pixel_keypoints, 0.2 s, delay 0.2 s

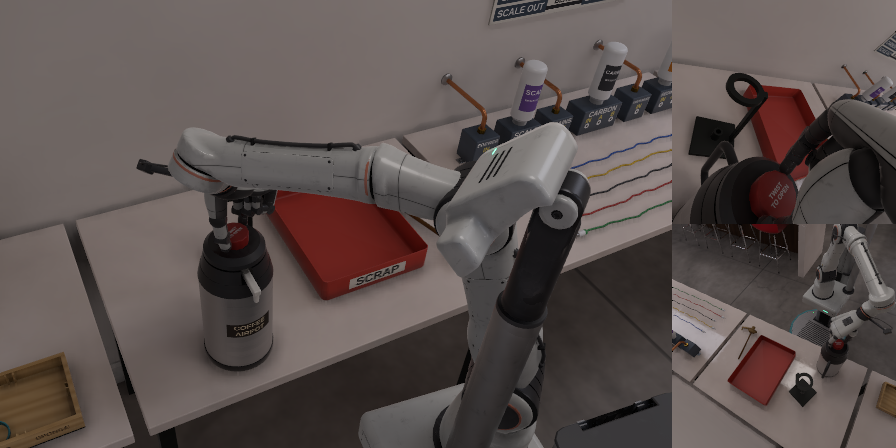R -193 9 1267, -6 75 66, 31 -62 72, 36, tips 22 27 177, 22 104 178, 9 64 89, -14 61 80, -31 59 72. Base. Camera 1986, 7 -74 -67

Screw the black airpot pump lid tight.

R396432497402523497395492498t499497499i500505500m499499514r500496511l502495508 B500500500
